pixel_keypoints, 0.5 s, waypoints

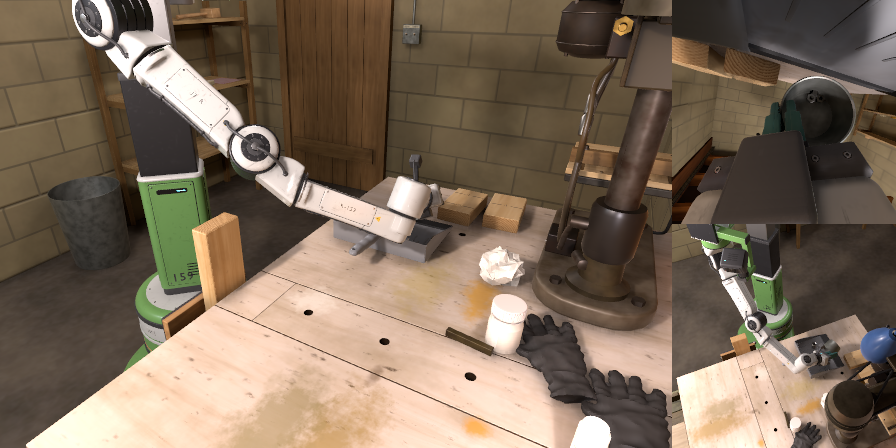R 236 -58 1139, 37 0 93, -90 25 36, 9. Camera 546, 0 -89 -46

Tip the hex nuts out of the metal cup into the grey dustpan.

R581469494595463495587466492
